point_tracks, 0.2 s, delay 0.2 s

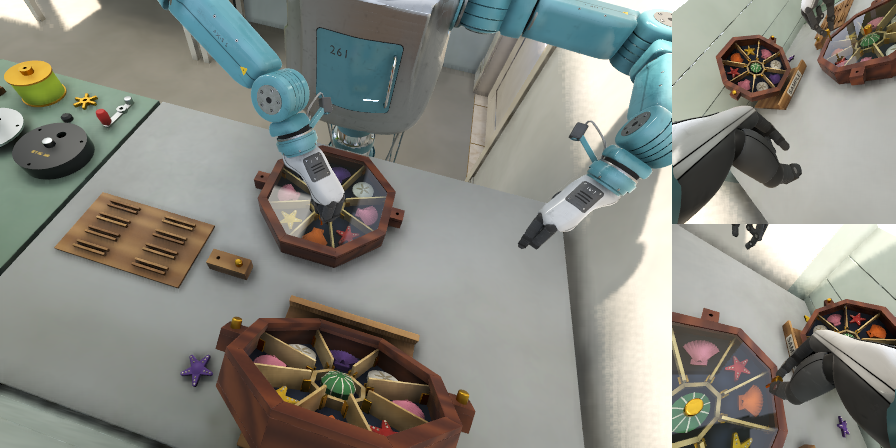R -24 -20 626, -8 54 84, 57 71 -41, 1, tips 15 35 124, 16 58 125, 7 44 64. L 354 24 609, -7 54 84, 77 -51 39, 15, tips 15 -26 124, 15 -68 126, 6 -43 74. Base. Camera 629, 7 -54 -84
0: (325.2, 169.2, 0.526)
1: (318.8, 208.5, 0.631)
2: (325.1, 216.5, 0.622)
3: (0.015, 0.035, 0.124)
4: (0.016, 0.058, 0.125)
5: (0.007, 0.044, 0.064)
10: (573.9, 196.0, 0.509)
11: (534.8, 231.0, 0.616)
12: (524.4, 241.0, 0.603)
13: (0.015, -0.026, 0.124)
14: (0.015, -0.068, 0.126)
15: (0.006, -0.043, 0.074)
base: (0.000, 0.000, 0.000)

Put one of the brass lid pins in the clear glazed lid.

0: (393.1, 157.3, 0.549)
1: (376.6, 197.3, 0.654)
2: (383.1, 204.4, 0.645)
3: (0.016, 0.044, 0.121)
4: (0.017, 0.049, 0.122)
5: (0.007, 0.045, 0.062)
10: (574.1, 195.8, 0.508)
11: (534.9, 230.9, 0.615)
12: (524.5, 240.9, 0.602)
13: (0.015, -0.025, 0.124)
14: (0.015, -0.067, 0.125)
15: (0.006, -0.044, 0.074)
